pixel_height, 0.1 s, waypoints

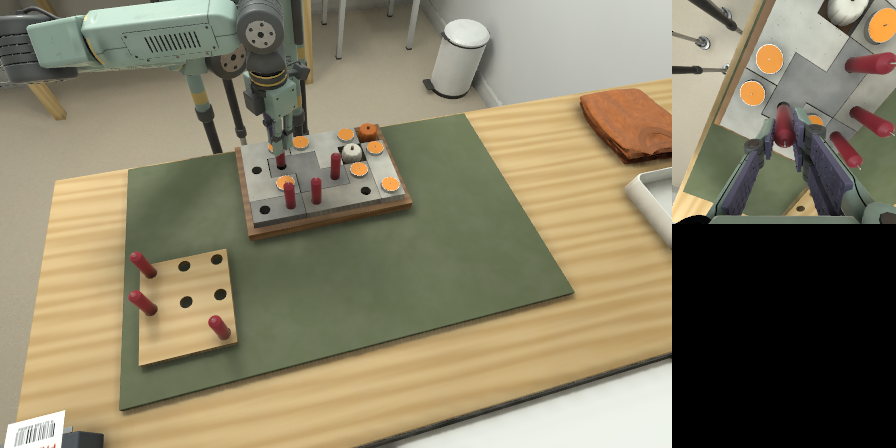R -103 565 549, 0 100 0, 70 0 -72, 19. Base. Camera 701, 2 85 53, 100 -3 0

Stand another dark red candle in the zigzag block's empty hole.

R277140132501500500497 B500500500
